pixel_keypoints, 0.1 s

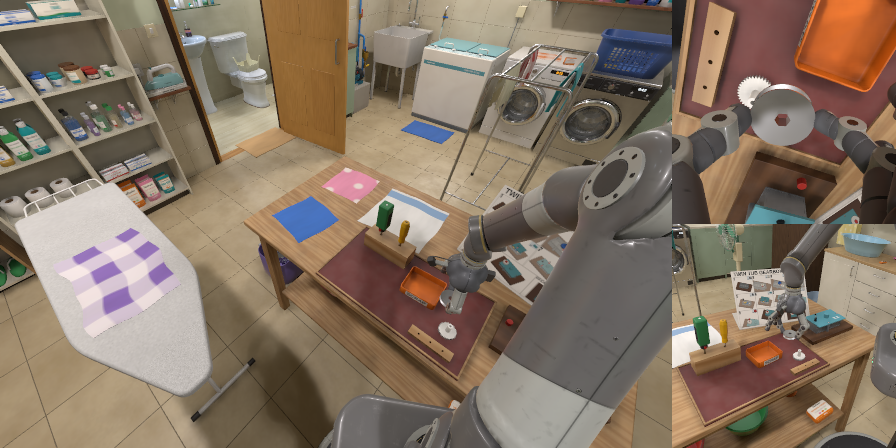R 345 216 824, 0 70 71, 36 -66 66, 53, tips 0 -40 176, 30 95 176, 0 36 178, -30 98 175. Base. Camera 1680, 0 -70 -71

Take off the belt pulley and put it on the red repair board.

R607570531596616534597592522t500511498i500499500m500484497r500500500 B500500500
